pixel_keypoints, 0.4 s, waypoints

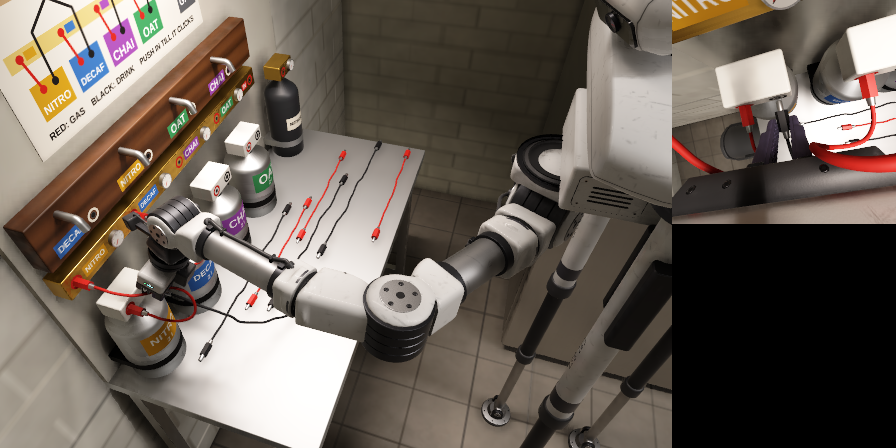R -322 120 934, -35 55 76, 35 -68 65, 17. Base. Camera 987, -4 -69 -73

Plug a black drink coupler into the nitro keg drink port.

R327545505318599510325587499 B500500500
